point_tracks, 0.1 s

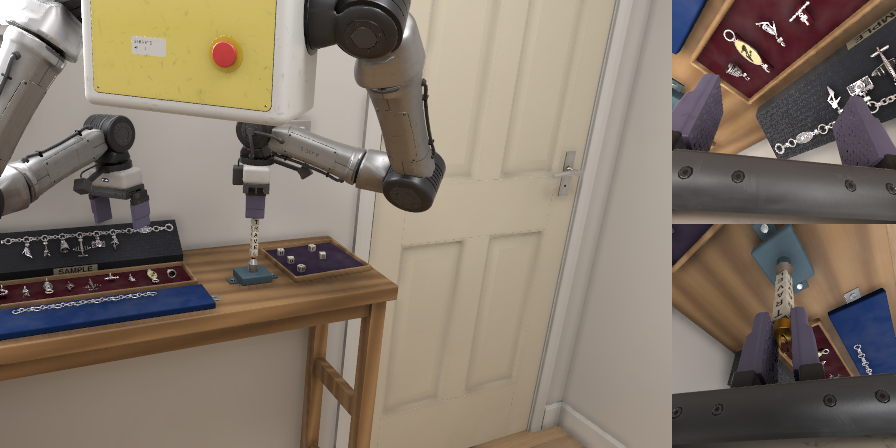R -169 -28 1334, -8 94 32, 12 33 -94, 15. L -432 -12 1292, 4 95 32, -89 -12 45, 94. Base. Camera 567, 8 -94 -32
0: (256.4, 153.3, 1.295)
1: (254.0, 207.1, 1.350)
2: (254.0, 212.2, 1.317)
10: (112.1, 159.0, 1.254)
11: (100.5, 214.1, 1.317)
12: (142.0, 220.5, 1.266)
base: (0.000, 0.000, 0.000)

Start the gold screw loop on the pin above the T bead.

0: (256.4, 154.2, 1.296)
1: (257.3, 207.2, 1.357)
2: (250.6, 214.0, 1.311)
10: (112.2, 159.0, 1.254)
11: (100.6, 214.1, 1.318)
12: (142.1, 220.5, 1.266)
